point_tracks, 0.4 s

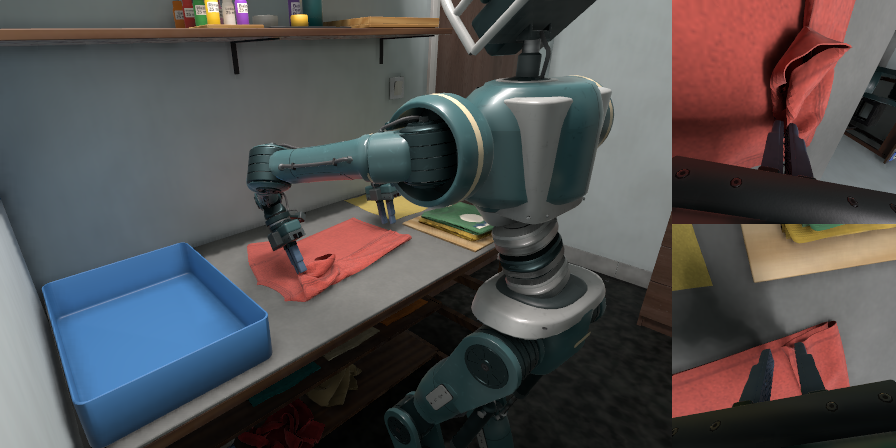R 173 -14 1337, 22 95 20, 65 1 -76, 26. L -94 118 1075, 42 90 -6, 54 -31 -78, 4. Base. Camera 570, -4 -92 -40
0: (380.0, 183.4, 1.312)
1: (382.2, 218.8, 1.354)
2: (392.6, 218.8, 1.319)
10: (280.8, 226.5, 1.083)
11: (301.8, 266.3, 1.066)
12: (297.5, 268.4, 1.085)
base: (0.000, 0.000, 0.000)

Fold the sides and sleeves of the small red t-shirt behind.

0: (380.7, 176.9, 1.301)
1: (379.4, 211.8, 1.354)
2: (390.9, 213.2, 1.317)
10: (278.9, 227.5, 1.087)
11: (299.9, 267.1, 1.069)
12: (295.2, 269.3, 1.089)
